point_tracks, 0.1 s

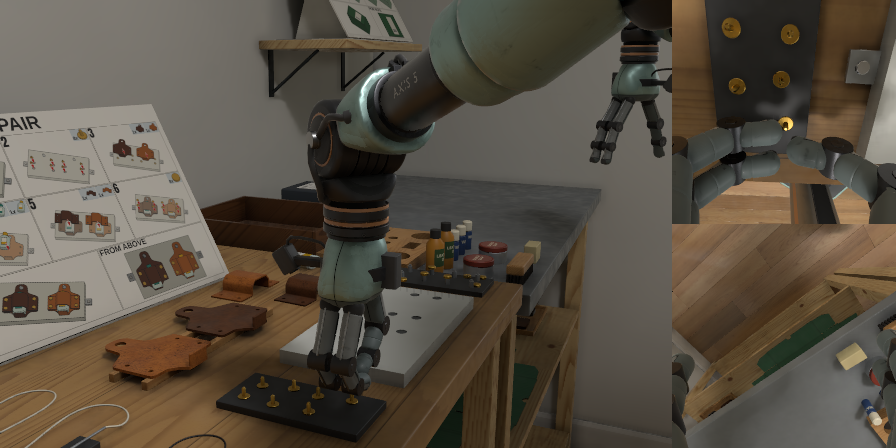R 503 -123 1194, 1 98 22, -87 11 -48, 126, tips 0 -75 146, 12 74 147, -12 74 147. L 19 152 669, 0 97 22, 44 -20 87, 3, tips 0 11 129, 12 -9 130, -12 -10 130. Base. Camera 326, 0 -97 -22
0: (636.2, 78.9, 1.167)
1: (657.8, 148.1, 1.228)
2: (600.2, 153.6, 1.159)
3: (0.000, -0.075, 0.146)
4: (0.012, 0.074, 0.147)
5: (-0.012, 0.074, 0.147)
10: (355.1, 261.6, 0.642)
11: (359.5, 377.7, 0.679)
12: (349.5, 387.4, 0.659)
13: (0.000, 0.011, 0.129)
14: (0.012, -0.009, 0.130)
15: (-0.012, -0.010, 0.130)
base: (0.000, 0.000, 0.000)

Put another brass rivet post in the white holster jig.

0: (636.3, 78.9, 1.166)
1: (657.8, 148.2, 1.228)
2: (600.3, 153.6, 1.158)
10: (356.1, 265.8, 0.644)
11: (360.4, 381.5, 0.680)
12: (350.3, 391.3, 0.660)
15: (-0.012, -0.009, 0.130)
